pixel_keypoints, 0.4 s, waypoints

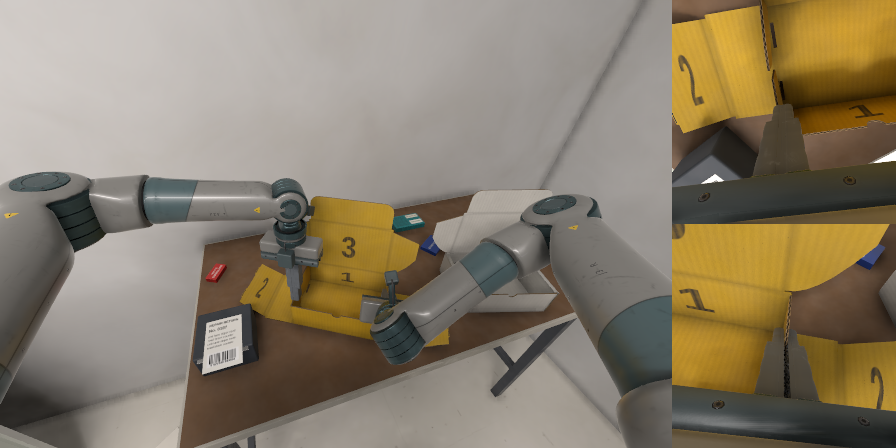R 136 188 695, 13 0 99, 99 11 -13, 2. L -99 172 646, -2 84 54, 98 13 -17, 0. Base. Camera 616, 0 -79 -61

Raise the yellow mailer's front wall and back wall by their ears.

R553628500547603499552605501 L446532485455591485448589486 B500500500
